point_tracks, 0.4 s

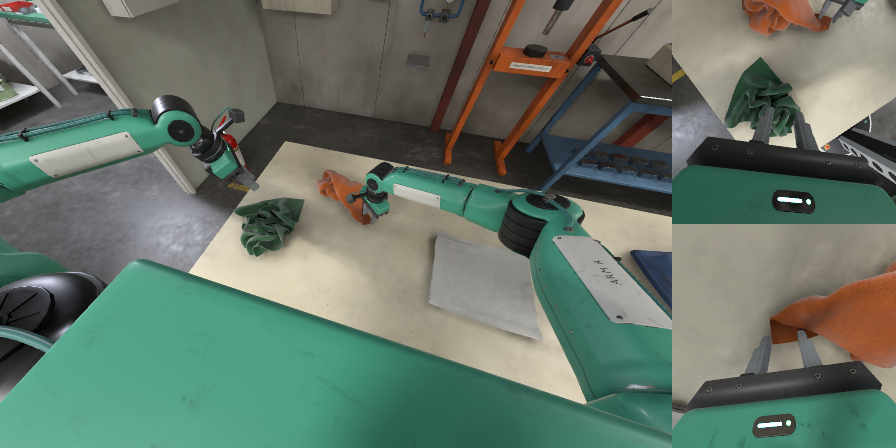R 126 -28 840, -4 52 85, -49 -75 44, 40. L -226 -114 599, 34 37 86, 50 71 -50, 30. Base. Head 17 54. Camera 1491, 0 -58 -82
0: (374.6, 195.3, 0.737)
1: (373.1, 221.4, 0.826)
2: (364.2, 209.6, 0.853)
10: (214.2, 151.0, 0.495)
11: (253.3, 186.1, 0.586)
12: (247.5, 174.6, 0.611)
base: (0.000, 0.000, 0.000)
head: (0.302, 0.951)

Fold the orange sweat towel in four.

0: (373.7, 196.7, 0.743)
1: (372.3, 222.4, 0.832)
2: (363.6, 210.7, 0.858)
10: (214.2, 151.0, 0.494)
11: (253.3, 186.1, 0.586)
12: (247.5, 174.6, 0.611)
